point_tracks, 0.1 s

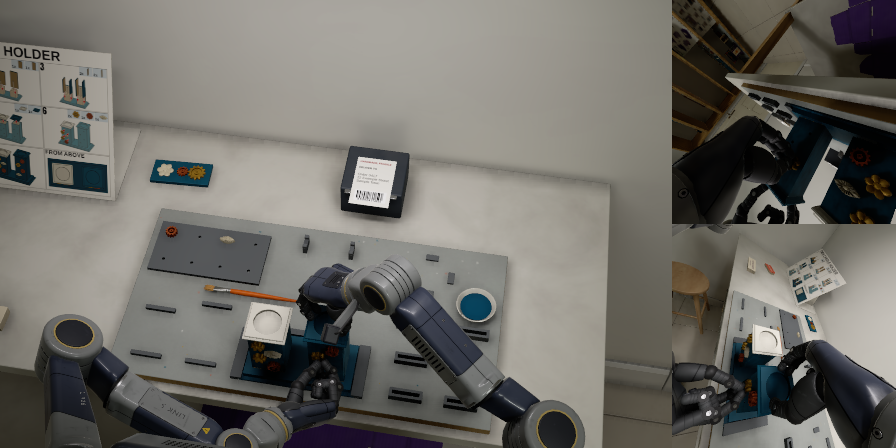R -15 157 1656, 2 58 81, -76 -52 38, 41, tips 14 19 124, 24 75 125, 6 75 125, -10 40 66, -21 39 59. L -30 237 1687, 16 -79 59, -86 -41 -31, 0, tips 15 -45 122, 24 -52 125, 6 -55 125, -10 -42 57, -22 -41 51. Base. Camera 1621, -2 -58 -81
0: (323.7, 280.0, 1.558)
1: (339.9, 330.1, 1.644)
2: (311.2, 309.2, 1.668)
3: (0.014, 0.019, 0.124)
4: (0.024, 0.075, 0.125)
5: (0.006, 0.075, 0.125)
6: (-0.010, 0.040, 0.066)
7: (-0.021, 0.039, 0.059)
10: (303.8, 432.7, 1.616)
11: (311.5, 364.2, 1.684)
12: (322.0, 368.6, 1.690)
13: (0.015, -0.045, 0.122)
14: (0.024, -0.052, 0.125)
15: (0.006, -0.055, 0.125)
16: (-0.010, -0.042, 0.057)
17: (-0.022, -0.041, 0.051)
base: (0.000, 0.000, 0.000)

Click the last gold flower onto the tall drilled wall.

0: (325.1, 283.4, 1.566)
1: (342.8, 334.5, 1.650)
2: (311.5, 311.5, 1.676)
3: (0.017, 0.013, 0.125)
5: (0.007, 0.076, 0.126)
10: (303.5, 432.0, 1.617)
11: (310.7, 363.4, 1.684)
12: (321.1, 367.7, 1.690)
13: (0.016, -0.053, 0.119)
14: (0.023, -0.048, 0.123)
15: (0.006, -0.050, 0.122)
16: (-0.011, -0.043, 0.056)
17: (-0.021, -0.041, 0.051)
